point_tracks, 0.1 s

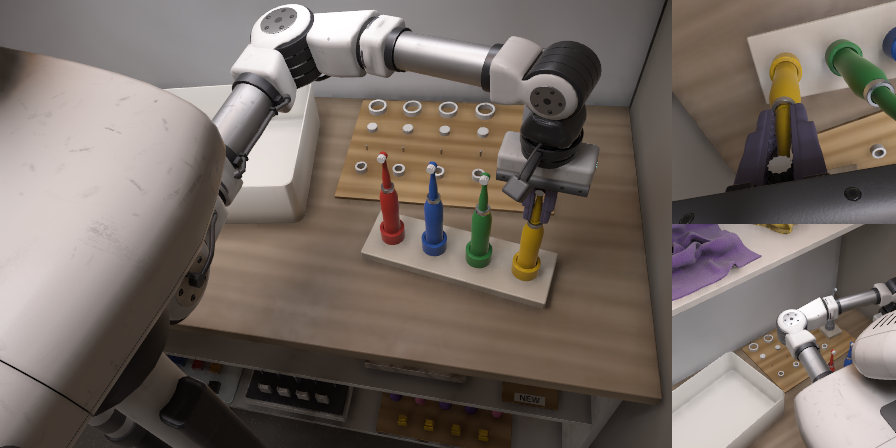R 279 -18 759, 17 60 78, -90 -23 38, 12. Base. Camera 800, -16 -60 -78
0: (547.4, 148.8, 0.665)
1: (548.4, 212.7, 0.753)
2: (524.6, 207.7, 0.765)
base: (0.000, 0.000, 0.000)

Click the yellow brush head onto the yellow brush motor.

0: (545.4, 159.7, 0.682)
1: (541.2, 220.4, 0.772)
2: (526.6, 217.1, 0.779)
